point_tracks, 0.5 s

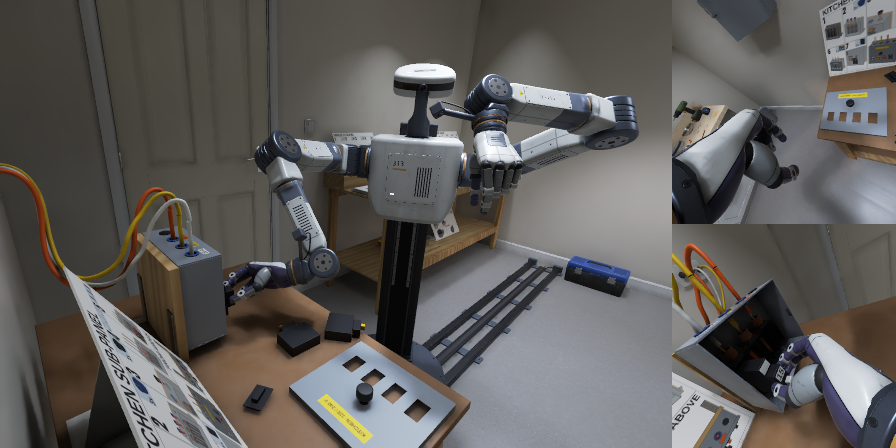R -236 158 754, -68 53 -50, -70 -28 66, 18, tips 15 29 124, 23 62 125, 6 62 125, -10 43 56, -22 41 51. L 278 -40 653, -4 95 32, 7 -31 95, 26, tips 15 -19 125, 15 -75 125, 6 -43 74, -10 -40 66, -22 -39 59. Base. Camera 497, 4 -95 -32
0: (271.4, 262.0, 0.814)
1: (233.9, 297.2, 0.741)
2: (225.5, 290.1, 0.767)
3: (0.015, 0.029, 0.124)
4: (0.023, 0.062, 0.125)
5: (0.006, 0.062, 0.125)
6: (-0.010, 0.043, 0.056)
7: (-0.022, 0.041, 0.051)
10: (490.4, 138.9, 0.615)
11: (474.9, 199.6, 0.674)
12: (482.6, 205.6, 0.631)
13: (0.015, -0.019, 0.125)
14: (0.015, -0.075, 0.125)
15: (0.006, -0.043, 0.074)
16: (-0.010, -0.040, 0.066)
17: (-0.022, -0.039, 0.059)
base: (0.000, 0.000, 0.000)

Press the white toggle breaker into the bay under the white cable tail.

0: (264.7, 266.4, 0.803)
1: (224.4, 301.2, 0.735)
2: (219.3, 296.6, 0.751)
3: (0.017, 0.052, 0.116)
4: (0.022, 0.051, 0.121)
5: (0.006, 0.050, 0.119)
6: (-0.010, 0.044, 0.055)
7: (-0.021, 0.041, 0.052)
10: (490.4, 138.8, 0.615)
11: (474.9, 199.5, 0.675)
12: (482.7, 205.5, 0.631)
13: (0.015, -0.018, 0.125)
15: (0.006, -0.044, 0.074)
